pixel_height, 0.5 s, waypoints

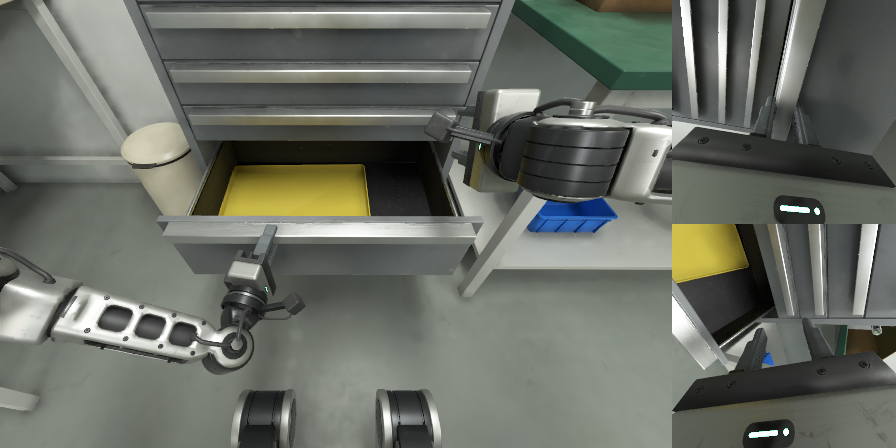R 190 246 380, 0 46 89, 0 -89 46, 51. L -122 440 336, 17 0 99, 0 100 0, 24. Base. Head 0 50. Camera 616, 0 77 64, 100 0 0

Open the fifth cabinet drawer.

R463133370498500500500 L268240176500527500496 B501500500 E500499
